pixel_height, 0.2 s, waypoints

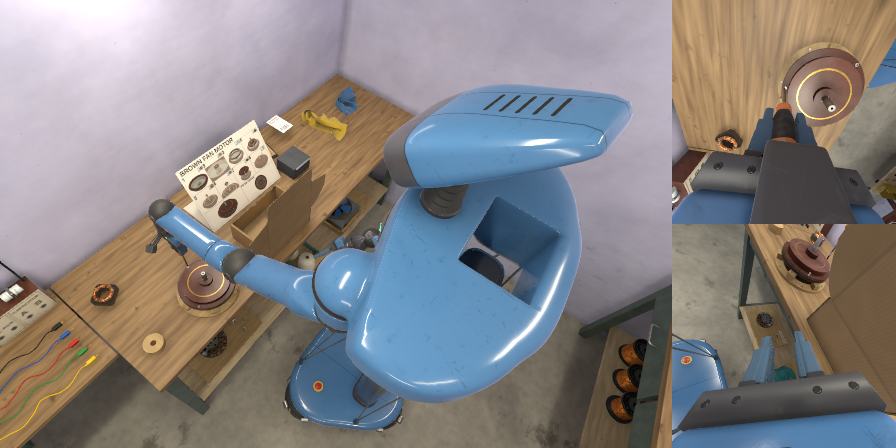R 81 1253 670, -82 55 -18, -50 -52 69, 30. L -415 1170 645, -2 100 1, 82 2 -58, 30. Base. Camera 1380, 9 83 56, 99 -11 0

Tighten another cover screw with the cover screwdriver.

R319259128501500500500 L178247211501393499470 B500500500
